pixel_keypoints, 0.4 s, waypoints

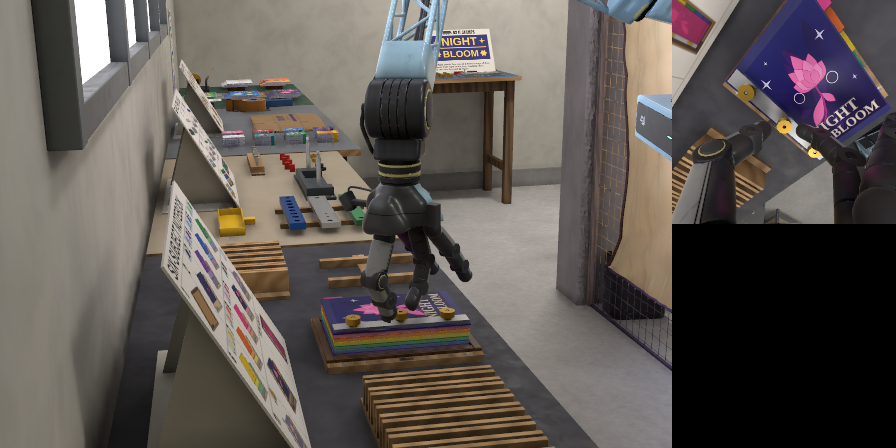R 94 110 1276, 3 97 25, 65 -21 73, 32, tips 0 -29 176, 30 125 157, 0 27 178, -30 125 157. Camera 526, -2 -97 -26

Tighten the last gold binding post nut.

R562497501554622504573610499t500506500i500500500m500496500r500500500
